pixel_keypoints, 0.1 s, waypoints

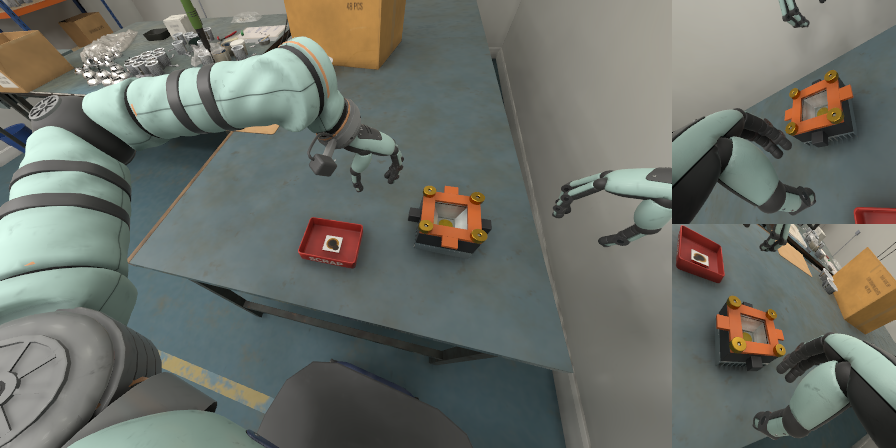R 345 1 311, 10 56 82, -47 -70 54, 45, tips 12 11 104, 18 68 105, 3 68 105. L 69 -75 396, 11 56 82, -94 32 -9, 45, tips 13 -11 104, 18 -68 105, 3 -68 105. Base. Camera 465, -11 -56 -82

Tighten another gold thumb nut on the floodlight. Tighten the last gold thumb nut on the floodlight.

done
